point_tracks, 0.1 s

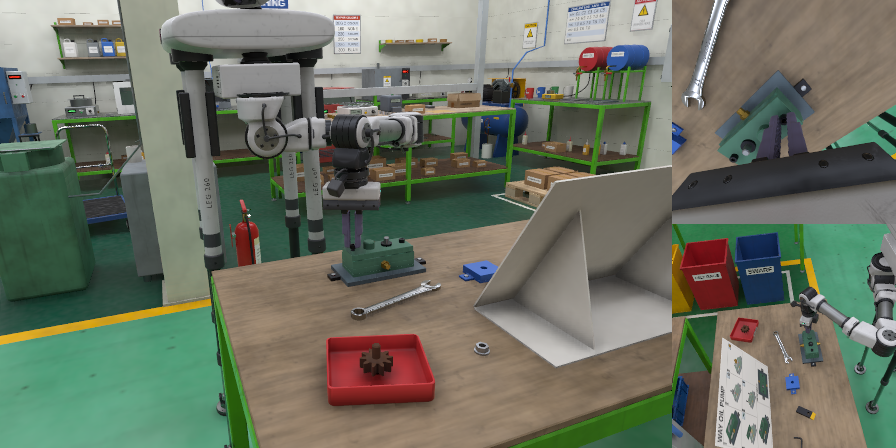R 35 35 963, 3 95 31, -99 -2 16, 10. Base. Camera 414, -3 -95 -31
0: (350.7, 183.4, 0.925)
1: (359.1, 240.0, 0.960)
2: (344.6, 239.6, 0.965)
base: (0.000, 0.000, 0.000)

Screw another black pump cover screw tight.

0: (350.7, 183.8, 0.925)
1: (362.6, 240.9, 0.958)
2: (341.1, 239.6, 0.968)
